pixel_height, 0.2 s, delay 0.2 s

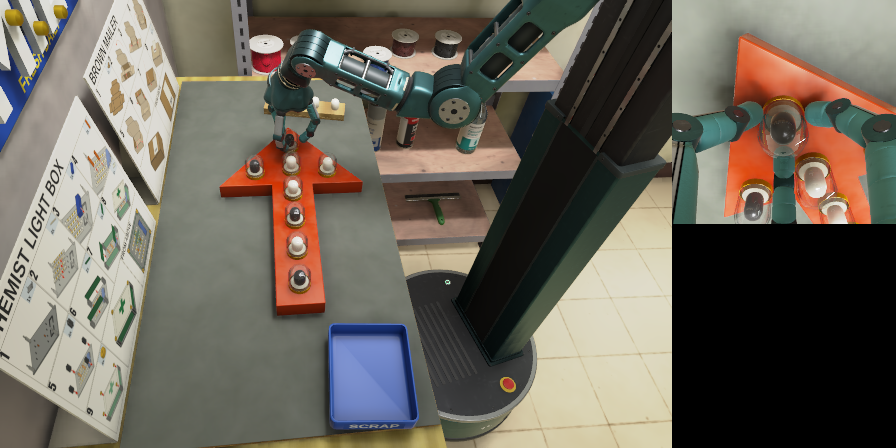R -61 679 833, 0 100 0, 65 0 -76, 39, tips 0 -28 152, 24 14 152, -24 14 152. Base. Camera 751, 4 76 65, 100 -6 0

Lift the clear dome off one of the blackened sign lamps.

R289137070500500500482t500507498i492495497m508495497 B500500500
